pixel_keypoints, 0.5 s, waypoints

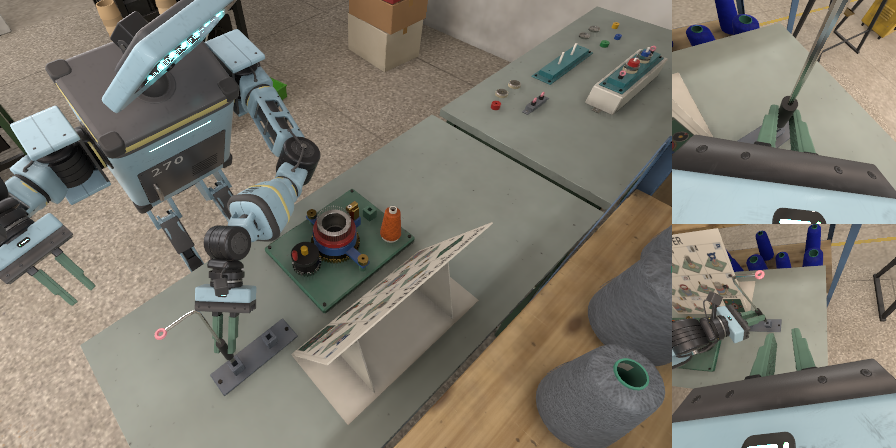R -421 110 666, 61 74 29, -57 66 -49, 23. L -222 245 816, -2 100 0, -100 -2 8, 17. Base. Camera 1750, -4 -62 -78

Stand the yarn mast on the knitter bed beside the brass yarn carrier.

R183518500 L384554429375649428391649429 B500500500
